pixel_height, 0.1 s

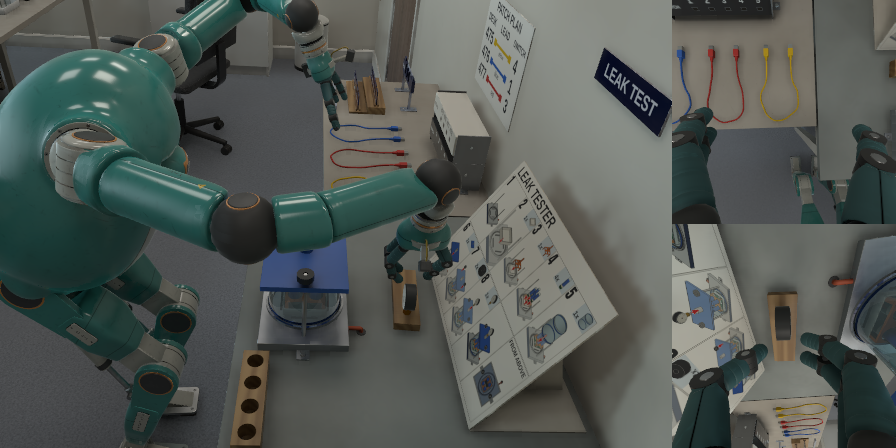R 179 657 779, 1 97 25, -100 0 3, 36, tips 0 -27 145, 12 26 147, -12 26 146. L 36 555 1243, 39 92 -3, -6 -1 -100, 126, tips 0 84 140, 12 -83 142, -12 -82 141. Base. Camera 775, 3 58 81, 100 -6 0

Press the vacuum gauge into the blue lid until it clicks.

R412280101500502500498t500501500i500499500m500499500 L337110220t500500500i500499499m500500500
